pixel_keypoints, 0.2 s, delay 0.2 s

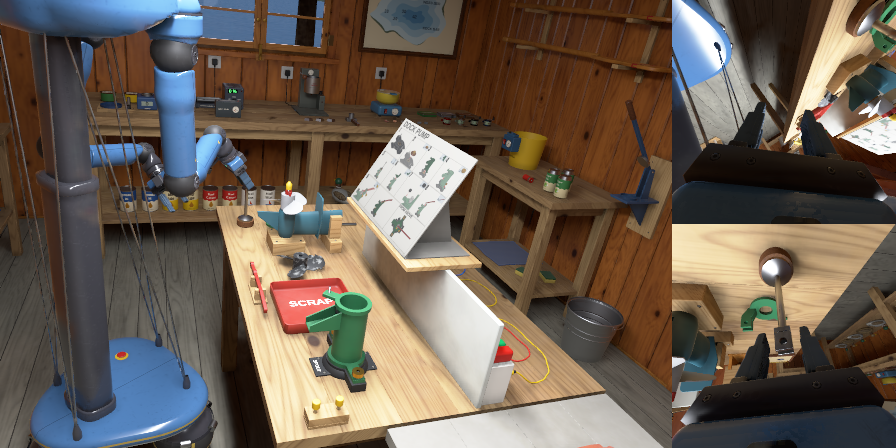R -331 -152 1929, 38 67 64, -57 -39 73, 44. L -562 -70 1856, 57 82 -6, 82 -57 -9, 50. Base. Camera 1623, 11 -91 -40

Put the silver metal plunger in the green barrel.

R394401500412438508408436493 L324428500
